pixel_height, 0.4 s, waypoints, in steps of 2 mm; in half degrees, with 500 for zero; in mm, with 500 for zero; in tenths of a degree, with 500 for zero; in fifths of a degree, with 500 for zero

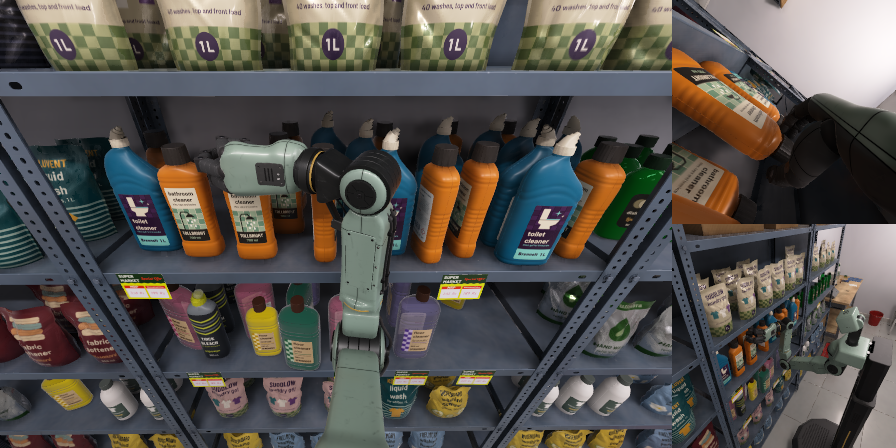R -172 149 475, -48 -4 88, -88 0 -48, 63, tips 20 15 148, 31 97 150, 9 97 150, -13 49 80. Base. Head 0 31. Camera 1513, 0 52 85, 100 0 0

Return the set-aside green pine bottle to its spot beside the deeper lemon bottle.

R237171681500490500499t500500500i500500500m500500500r500500499
